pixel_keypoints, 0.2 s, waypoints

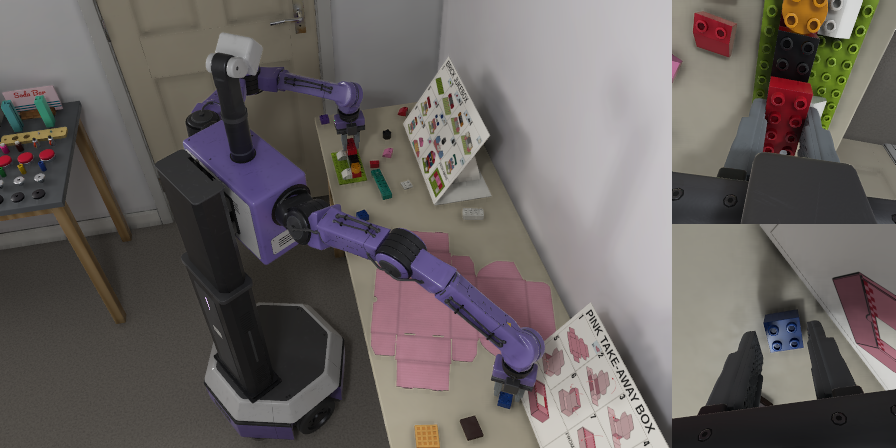R 419 409 1532, 5 67 74, 94 22 -25, 39. L 49 -269 2135, 5 67 74, -98 18 -9, 30. Base. Camera 1479, -5 -67 -74

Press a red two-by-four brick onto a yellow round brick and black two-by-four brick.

R677712500 L512340501511383502517381500 B500500500
